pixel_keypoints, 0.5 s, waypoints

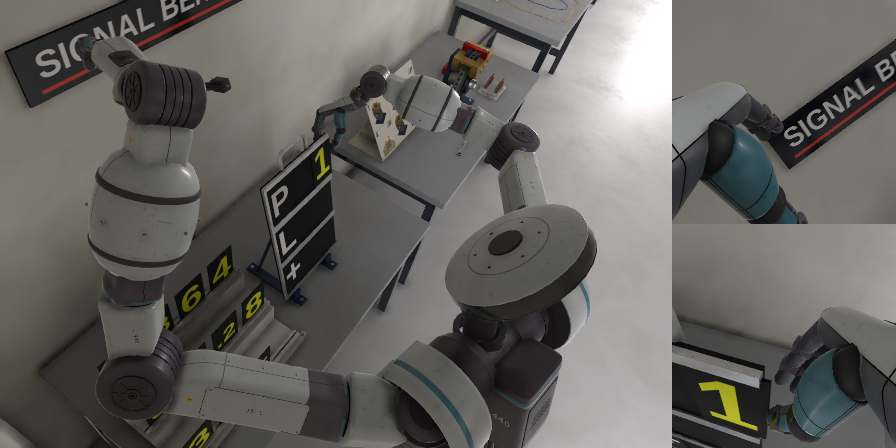R -29 -258 1580, -18 91 38, -83 -35 43, 26, tips 21 34 154, 30 82 155, 6 81 155. L -365 -220 840, -44 25 87, 53 85 3, 119, tips 21 14 152, 30 -130 154, 6 -130 154. Camera 1511, 11 -63 -77

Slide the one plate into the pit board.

R493328491493388491481381491t500499500i500500500m500500500 L291250501
